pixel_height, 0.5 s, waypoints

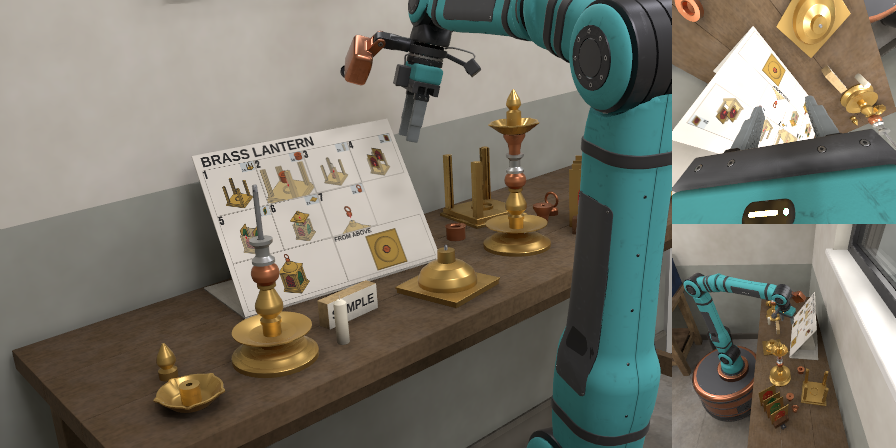R 109 249 1362, -28 96 -4, 11 -1 -99, 58. Camera 516, -3 29 96, 100 9 0

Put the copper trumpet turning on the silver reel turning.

R463125238500524489500
